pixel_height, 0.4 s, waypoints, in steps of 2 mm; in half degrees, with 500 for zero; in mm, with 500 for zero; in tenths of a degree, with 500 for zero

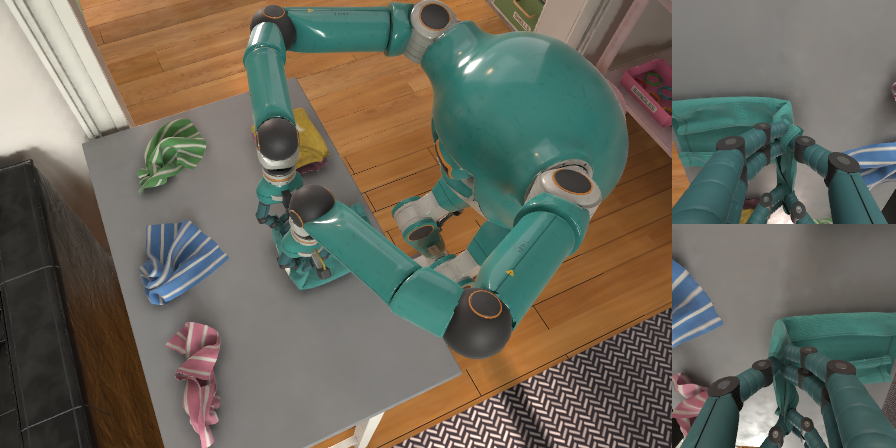R -95 937 537, -4 99 -12, 91 8 40, 0, tips 0 -9 146, 12 6 146, -12 4 146. L -51 937 447, -11 99 6, -91 -8 -40, 0, tips 0 8 145, 12 -4 146, -12 -4 146. Base. Camera 1740, 2 87 50, 100 -2 0

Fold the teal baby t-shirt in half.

R301213402t500526485i500482492m500481490 L321253402500500500500t500475485i500518491m500519490 B499500500
